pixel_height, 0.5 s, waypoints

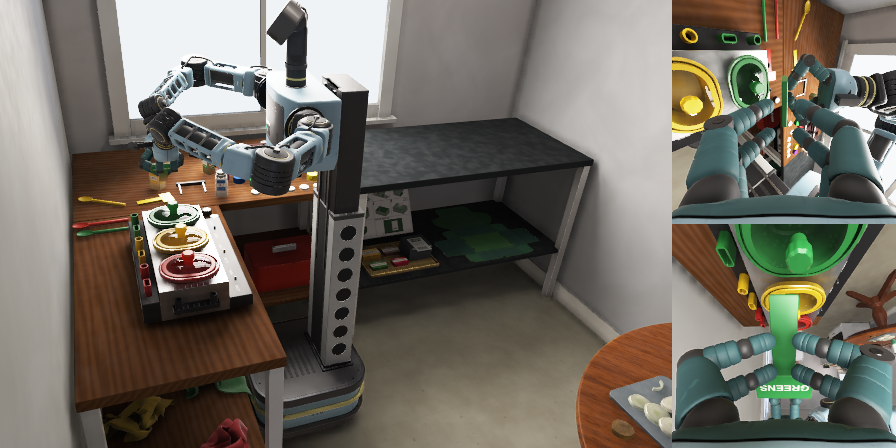R -462 755 1563, 25 71 -66, 94 0 35, 13, tips 19 -15 108, 19 15 108, -19 15 108, -19 -15 109. L -435 671 1492, -25 71 66, -25 -71 66, 20, tips 19 18 131, 19 -18 131, -19 -18 131, -19 18 131. Base. Camera 1013, 3 49 87, 100 -6 0

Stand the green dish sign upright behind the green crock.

R163175258499500500487t500502499i500496498m500497498r500503499 L163165309499500499499t500500500i500500501m500500500r500500500 B500500500
